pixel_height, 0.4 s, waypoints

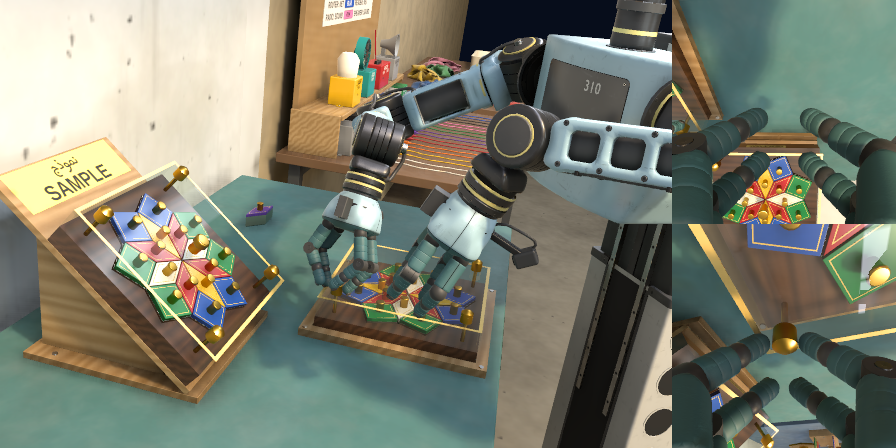R 41 436 904, -21 91 -36, 86 0 -51, 19, tips 18 -17 130, 19 18 131, -19 11 128, -19 -11 128. L 127 349 717, -41 91 11, -26 0 -97, 22, tips 19 19 131, 19 -19 131, -19 -19 131, -19 19 131. Base. Camera 522, 4 36 93, 99 -10 0

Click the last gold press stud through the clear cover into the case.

R333246132500501500533t500479501i500519501m500527503r500474503 L411290173500500500499i500500500m500500500r500500500 B500500500
